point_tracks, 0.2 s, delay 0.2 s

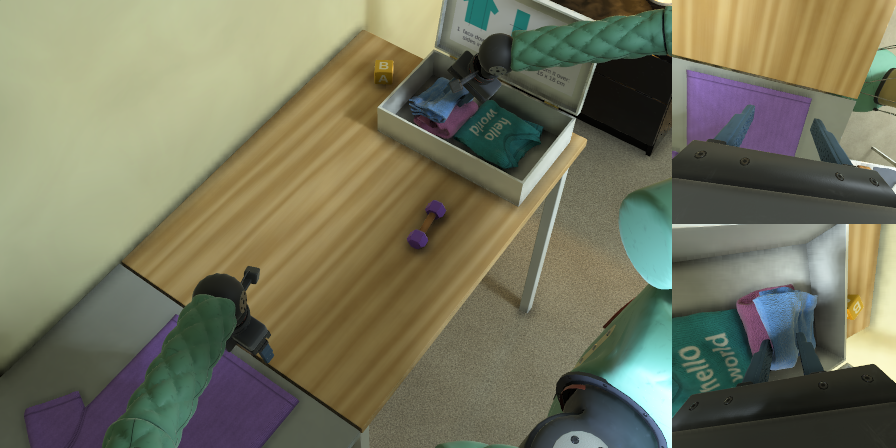R 279 -301 2134, -33 29 90, -72 -69 -4, 34. L -159 219 1680, 15 45 88, 80 47 -38, 79. Base. Camera 1670, -4 -58 -81
0: (478.8, 71.4, 2.026)
1: (463.0, 102.0, 2.135)
2: (446.2, 85.8, 2.132)
10: (231.9, 318.6, 1.575)
11: (268.9, 356.4, 1.661)
12: (227.9, 328.4, 1.699)
base: (0.000, 0.000, 0.000)

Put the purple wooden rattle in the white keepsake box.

0: (460.6, 48.8, 1.997)
1: (462.7, 91.7, 2.094)
2: (434.2, 72.5, 2.110)
10: (231.5, 318.7, 1.575)
11: (268.6, 356.5, 1.662)
12: (227.6, 328.5, 1.699)
